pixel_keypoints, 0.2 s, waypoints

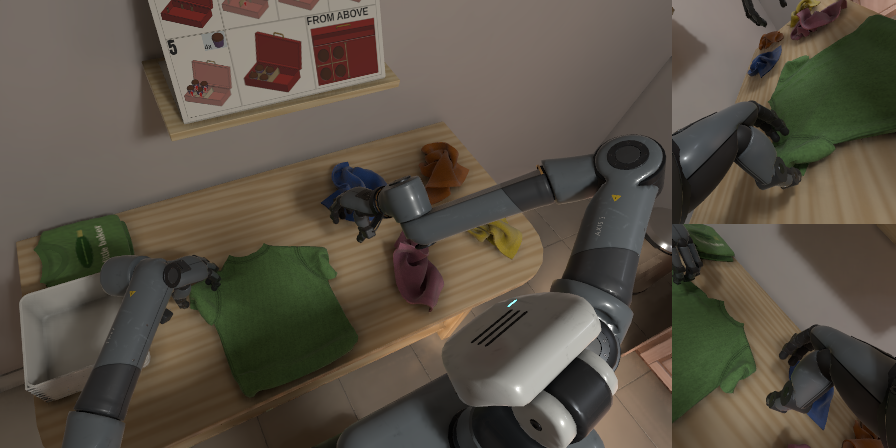R 31 6 1020, -10 59 80, -66 -64 39, 55, tips 17 11 124, 27 82 124, 6 83 124, -16 83 121. L -307 155 1000, -10 57 81, -68 56 -48, 54, tips 16 -11 124, 27 -82 125, 6 -82 125, -16 -83 121. Base. Camera 1757, 10 -58 -81

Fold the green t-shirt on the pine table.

R520452500525520499501486501t500500500i500500500m500500500r500500500 L356568513349624511378590513t500500500i500499500m500500500r500500500 B500500500
